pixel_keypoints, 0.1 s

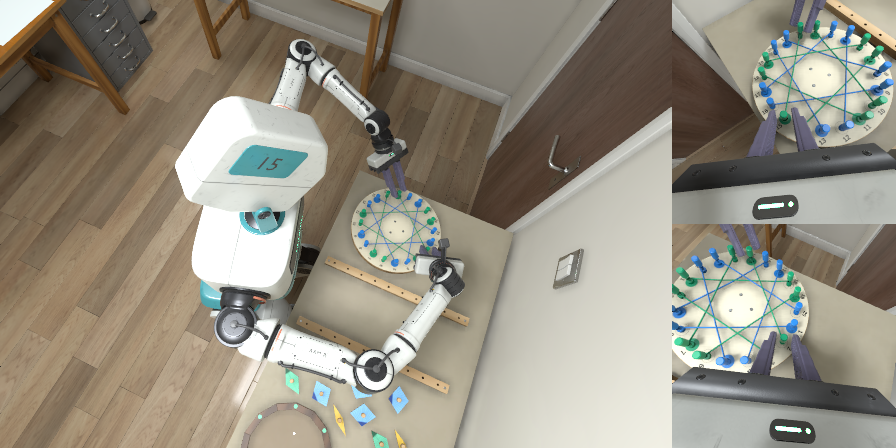R 295 85 1195, 4 -24 97, 99 12 -1, 29. L 213 -114 1269, 35 74 58, -78 57 -25, 28. Base. Camera 1184, 5 -36 -93

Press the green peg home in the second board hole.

R600554490 L553403491556455491568440493
